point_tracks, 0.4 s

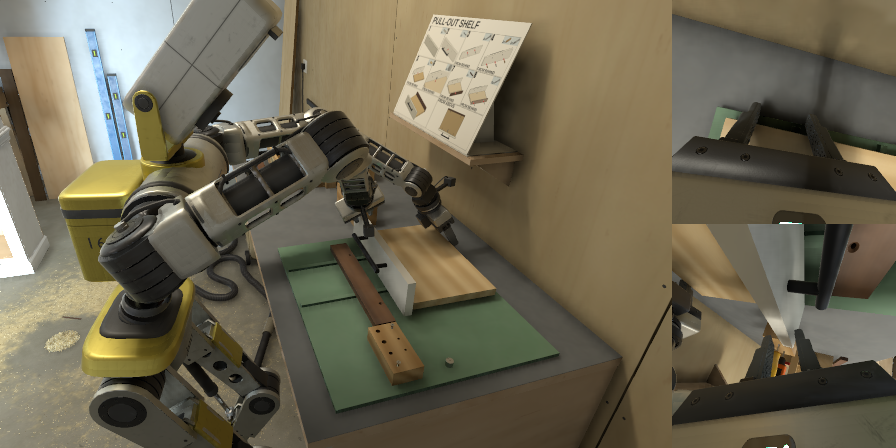R 69 -25 1101, 12 28 95, -88 48 -3, 30. L 310 31 1173, 50 65 56, 32 47 -83, 63. Base. Camera 1431, 2 -88 -48
0: (358.4, 198.5, 0.987)
1: (369.7, 209.1, 1.102)
2: (353.0, 218.2, 1.101)
10: (429.3, 205.0, 1.106)
11: (453.6, 241.6, 1.139)
12: (437.8, 227.0, 1.208)
base: (0.000, 0.000, 0.000)

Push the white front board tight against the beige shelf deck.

0: (360.0, 198.4, 0.988)
1: (371.2, 209.1, 1.103)
2: (354.5, 218.1, 1.101)
10: (424.7, 200.9, 1.131)
11: (446.1, 236.5, 1.168)
12: (434.5, 225.7, 1.223)
